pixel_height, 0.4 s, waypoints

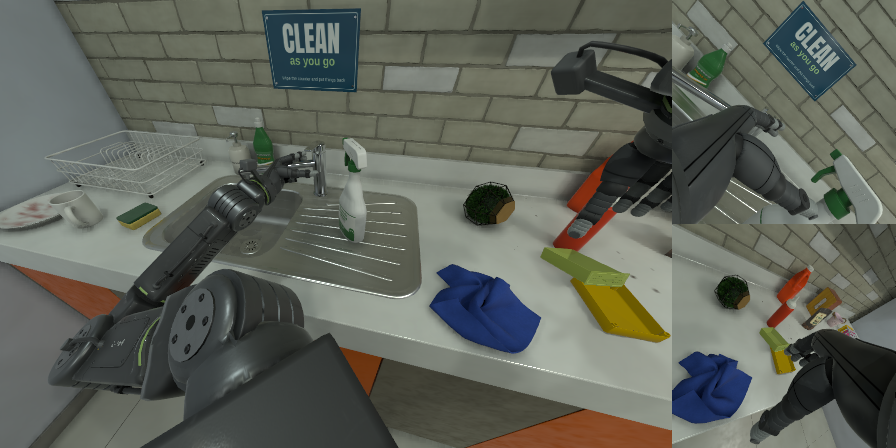R 291 152 198, 0 100 0, 85 0 52, 81, tips 13 -10 103, 18 89 104, 3 90 105, -11 90 102, -24 88 86. L -67 236 502, 93 -1 37, 37 1 -93, 81, tips 12 10 103, 20 -89 104, 6 -90 105, -8 -34 55, -18 -33 50. Camera 463, 0 64 76, 100 0 0

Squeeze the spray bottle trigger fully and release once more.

done
